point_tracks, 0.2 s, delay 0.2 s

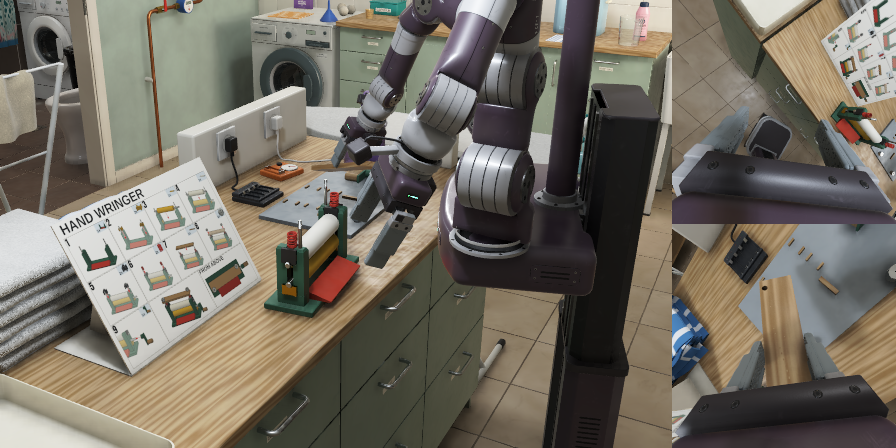R 28 -155 2003, -40 69 60, 86 4 51, 55. L 47 16 1149, -42 75 50, -18 -62 77, 94. Base. Camera 836, 0 -92 -40
0: (366.7, 123.5, 1.930)
1: (333.3, 159.2, 1.984)
2: (359.0, 161.8, 2.022)
10: (407.5, 167.4, 1.088)
11: (359.6, 209.7, 1.192)
12: (376.7, 260.0, 1.105)
base: (0.000, 0.000, 0.000)

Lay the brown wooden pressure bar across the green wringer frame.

0: (371.9, 120.2, 1.887)
1: (331.6, 155.2, 1.896)
2: (345.2, 159.5, 1.952)
10: (407.7, 167.5, 1.088)
11: (359.8, 209.7, 1.192)
12: (376.8, 260.1, 1.105)
